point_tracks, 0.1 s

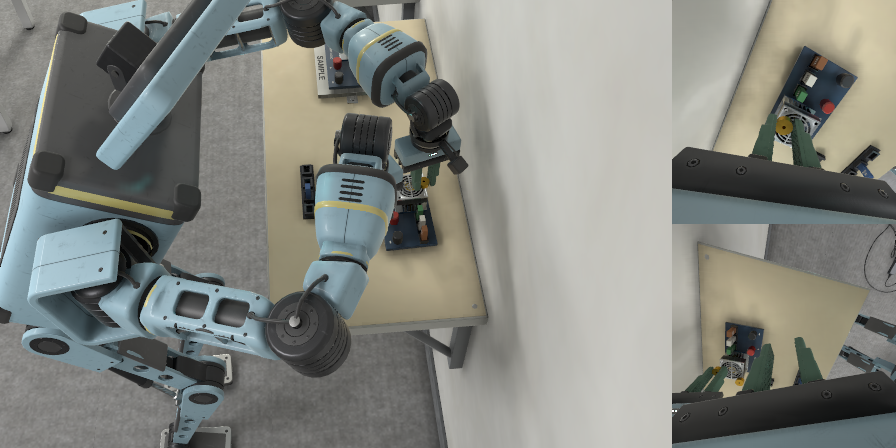R 52 -8 1335, 3 57 82, -86 44 -27, 29. L 168 -82 1499, 3 57 82, -94 30 -17, 21. Base. Camera 1272, -3 -57 -82
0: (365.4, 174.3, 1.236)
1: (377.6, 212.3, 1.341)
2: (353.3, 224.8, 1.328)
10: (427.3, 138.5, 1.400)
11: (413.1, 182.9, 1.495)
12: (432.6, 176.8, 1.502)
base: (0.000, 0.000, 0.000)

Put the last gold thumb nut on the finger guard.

0: (365.5, 174.3, 1.237)
1: (377.6, 212.3, 1.341)
2: (353.3, 224.7, 1.328)
10: (428.7, 142.6, 1.399)
11: (419.2, 185.2, 1.496)
12: (429.3, 182.0, 1.499)
